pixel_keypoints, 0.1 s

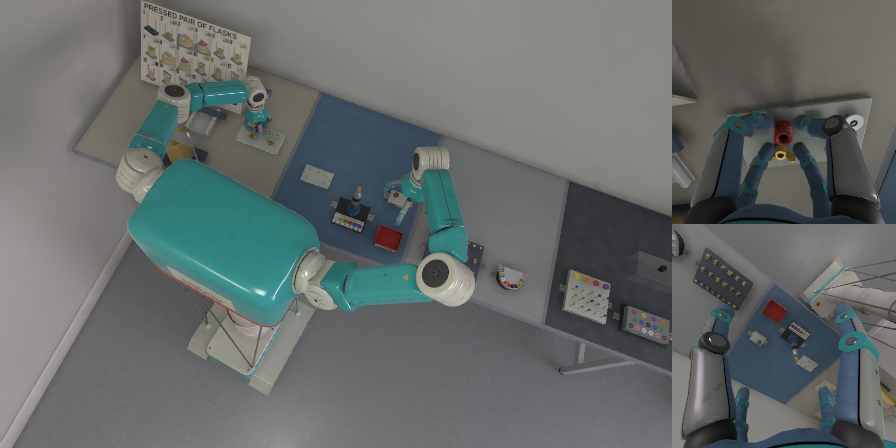R 199 -63 1284, -10 38 92, -88 -47 10, 126, tips 0 -73 123, 72 0 123, 0 72 123, -72 0 123. L -297 -369 1793, -9 40 91, 95 -25 20, 35, tips 0 24 123, 24 0 123, 0 -24 123, -24 0 123. Base. Camera 2419, 10 -38 -92

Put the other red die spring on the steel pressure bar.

R583434500i500500500r500500500 L420325501427353500416356502t500500500i500500500m500500500r500500500 B500500500
